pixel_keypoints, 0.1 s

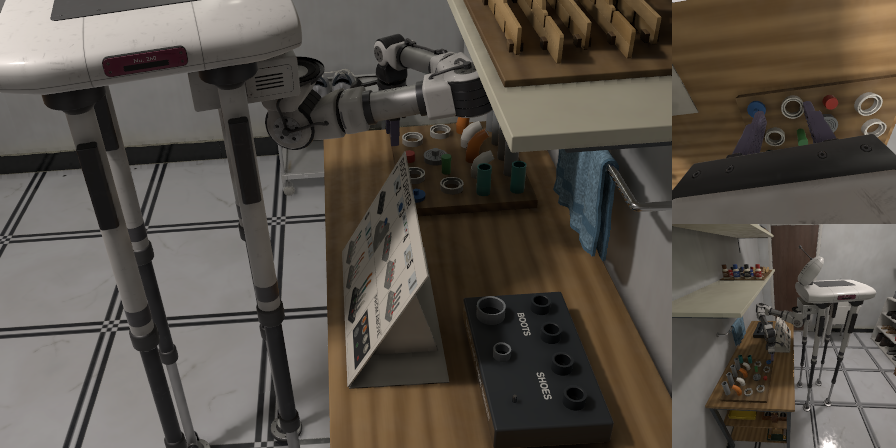R 141 -222 1886, 6 80 59, -13 -58 80, 53. Base. Camera 1091, -7 -81 -58

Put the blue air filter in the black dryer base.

R565330496567402501564386492
